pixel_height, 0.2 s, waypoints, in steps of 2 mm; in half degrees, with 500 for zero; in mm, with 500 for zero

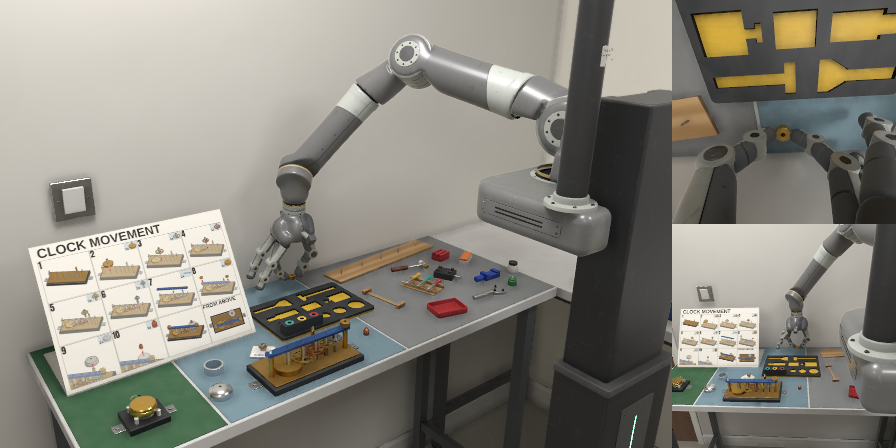R -119 680 1535, -7 99 11, -86 0 -51, 18, tips 0 -23 176, 30 103 172, 0 18 178, -30 103 172. Camera 1599, 0 34 94, 100 0 0

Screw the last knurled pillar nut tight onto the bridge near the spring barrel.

R295269470500500500486t500505498i500497501m500493498r500498501
